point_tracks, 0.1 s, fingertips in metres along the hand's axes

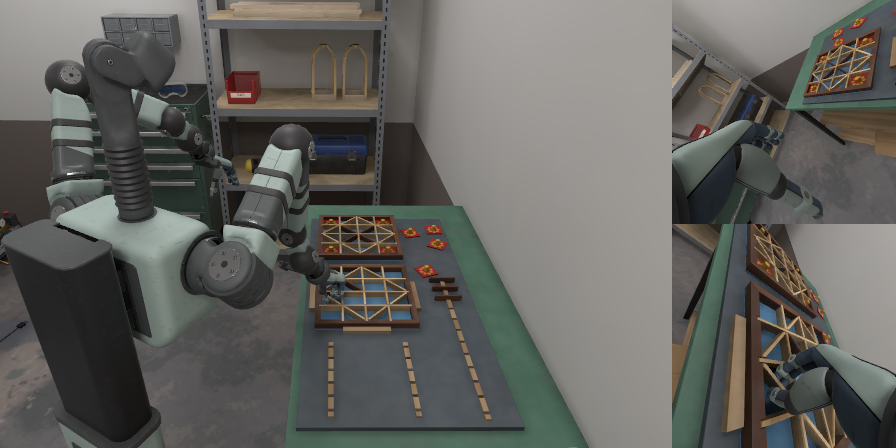R -13 202 1299, 3 89 45, 69 -35 64, 5, tips 13 30 104, 20 47 104, 5 47 104, -8 36 47. L -318 -101 1380, -1 88 48, -49 42 -77, 81, tips 13 10 103, 18 -89 104, 3 -89 105, -11 -90 102. Base. Camera 834, 1 -88 -48
0: (328.3, 260.1, 1.245)
1: (326.9, 300.4, 1.292)
2: (333.2, 296.3, 1.307)
3 thumb: (0.013, 0.030, 0.104)
4 index: (0.020, 0.047, 0.104)
5 middle: (0.005, 0.047, 0.104)
6 ring: (-0.008, 0.036, 0.047)
10: (219.1, 147.5, 1.322)
11: (211.4, 194.0, 1.341)
12: (235.0, 181.3, 1.418)
13 thumb: (0.013, 0.010, 0.103)
14 index: (0.018, -0.089, 0.104)
15 middle: (0.003, -0.089, 0.105)
16 ring: (-0.011, -0.090, 0.102)
base: (0.000, 0.000, 0.000)

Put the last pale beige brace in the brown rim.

0: (328.2, 257.1, 1.240)
1: (326.3, 298.1, 1.285)
2: (333.9, 293.2, 1.304)
3 thumb: (0.013, 0.027, 0.104)
4 index: (0.020, 0.050, 0.104)
5 middle: (0.005, 0.050, 0.104)
10: (219.0, 147.5, 1.322)
11: (211.4, 194.0, 1.341)
12: (234.9, 181.3, 1.418)
